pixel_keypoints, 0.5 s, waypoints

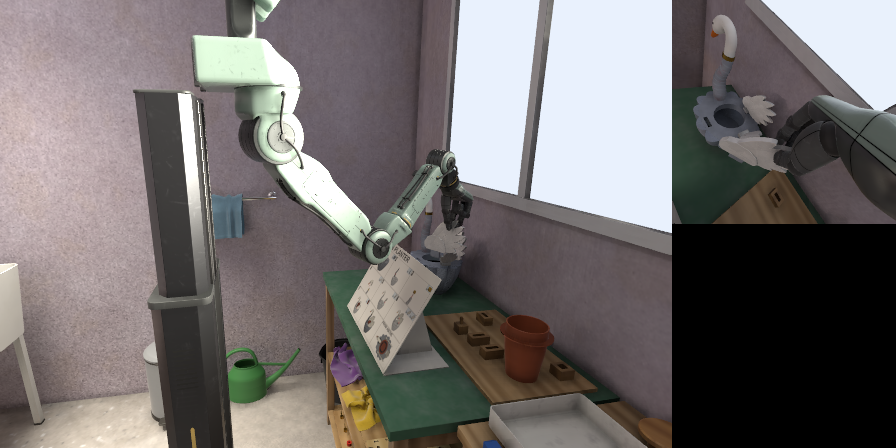R 399 2 1299, -1 95 31, 78 -19 60, 3, tips 20 45 148, 31 67 150, 8 67 149, -13 51 68. Base. Camera 637, 0 -97 -24

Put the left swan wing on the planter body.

R596450586592496589595496581t503527489i497486494m499489495r500500500
